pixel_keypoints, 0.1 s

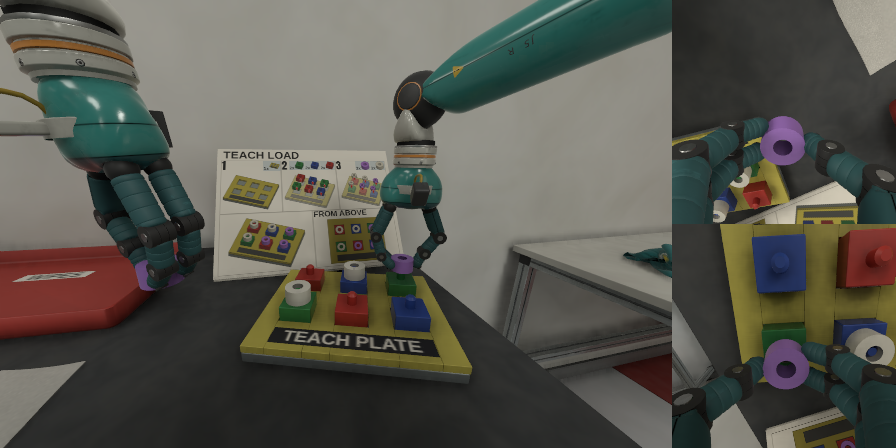R 112 57 371, -2 96 26, -99 -5 10, 26, tips 0 -22 145, 12 22 146, -12 21 146. L -171 36 213, 6 94 34, -91 -10 41, 27, tips 0 23 145, 12 -20 147, -12 -22 147. Base. Head 5 15. Camera 232, 0 -97 -26

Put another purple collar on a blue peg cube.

R574446504575555506556554501t500517494i500487496m500487495 L270351500311552486331560514t500483494i500513496m500514496 B500500500
